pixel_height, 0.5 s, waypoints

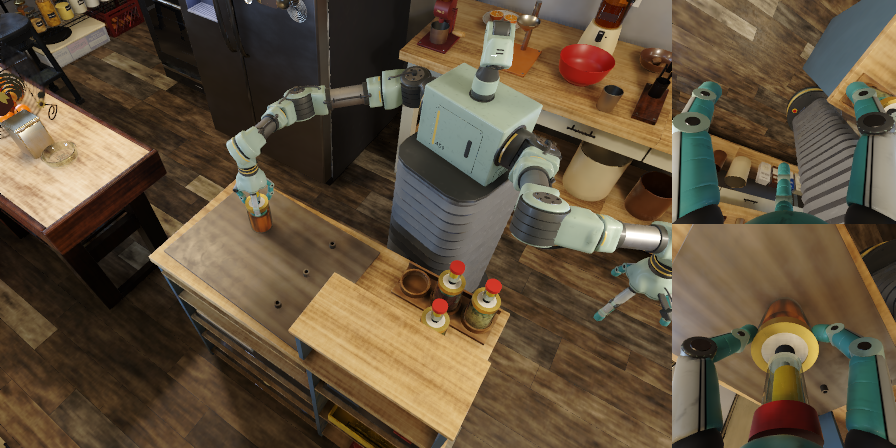R -271 1094 946, 0 100 0, 95 0 -32, 67, tips 0 -41 146, 37 22 146, -35 21 146. L 661 939 498, 0 100 0, -91 0 -42, 142, tips 0 82 147, 71 -41 147, -71 -41 147. Base. Camera 1221, -1 79 62, 100 1 0

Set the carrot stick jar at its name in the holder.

R265201154500490501485t500530489i464477483m535479483 L626301282 B500500500
